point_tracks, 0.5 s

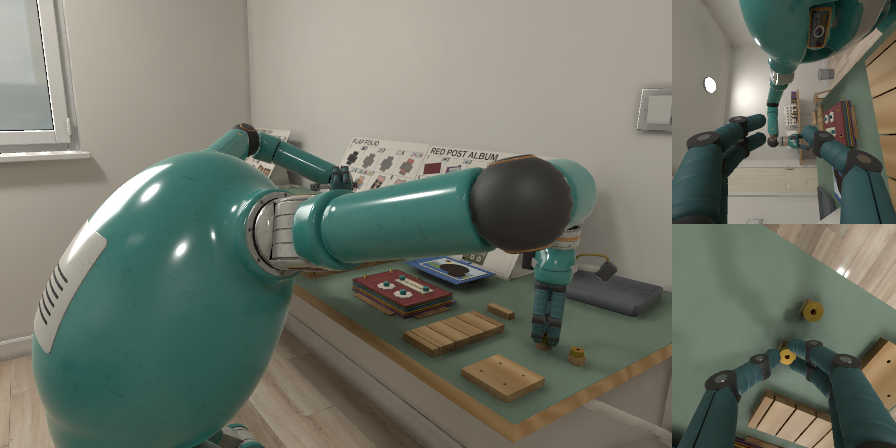R 337 172 776, 0 97 25, -45 22 -86, 7, tips 0 -12 145, 12 12 147, -12 13 146. L 16 -77 1179, 1 21 -98, 9 97 21, 39, tips 0 29 146, 12 -28 146, -12 -28 147. Base. Camera 378, 0 -97 -24
0: (553.9, 259.5, 0.746)
1: (546.1, 327.2, 0.788)
2: (544.8, 334.3, 0.764)
3: (0.000, -0.012, 0.145)
4: (0.012, 0.012, 0.147)
5: (-0.012, 0.013, 0.146)
10: (340.5, 185.0, 1.297)
11: (342.6, 203.3, 1.185)
12: (340.6, 179.3, 1.173)
13: (0.000, 0.029, 0.146)
14: (0.012, -0.028, 0.146)
15: (-0.012, -0.028, 0.147)
base: (0.000, 0.000, 0.000)

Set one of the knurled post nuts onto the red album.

0: (554.9, 243.9, 0.740)
1: (545.8, 313.3, 0.780)
2: (547.2, 318.7, 0.762)
3: (0.000, -0.001, 0.140)
4: (0.012, 0.004, 0.143)
5: (-0.012, 0.005, 0.143)
10: (340.5, 185.1, 1.297)
11: (342.6, 203.3, 1.185)
12: (340.6, 179.4, 1.173)
13: (0.000, 0.029, 0.145)
